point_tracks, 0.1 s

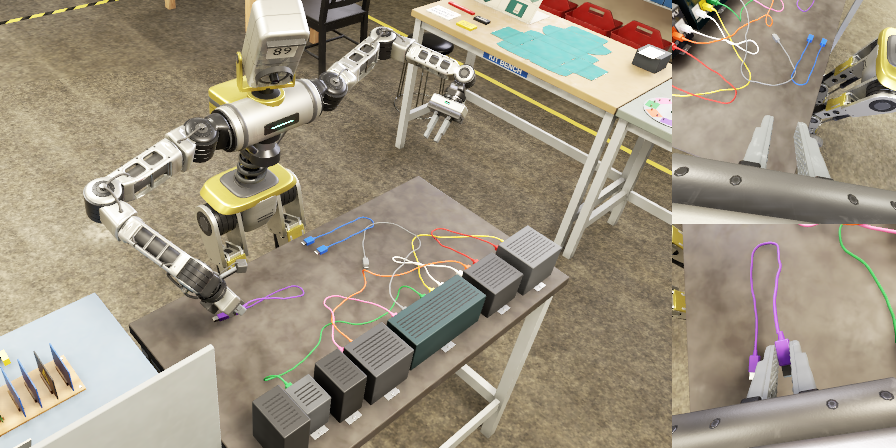R -240 204 1578, 31 44 84, 70 50 -52, 15. L 296 -270 1982, -48 88 1, -78 -44 44, 26. Base. Camera 1289, 8 -76 -65
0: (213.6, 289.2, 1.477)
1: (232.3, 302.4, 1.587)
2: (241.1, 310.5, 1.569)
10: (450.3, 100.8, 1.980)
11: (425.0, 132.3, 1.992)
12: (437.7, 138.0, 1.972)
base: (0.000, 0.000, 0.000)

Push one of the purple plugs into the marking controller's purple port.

0: (201.0, 283.3, 1.512)
1: (223.2, 297.6, 1.619)
2: (227.9, 302.3, 1.608)
10: (450.2, 100.8, 1.980)
11: (425.0, 132.3, 1.992)
12: (437.6, 137.9, 1.972)
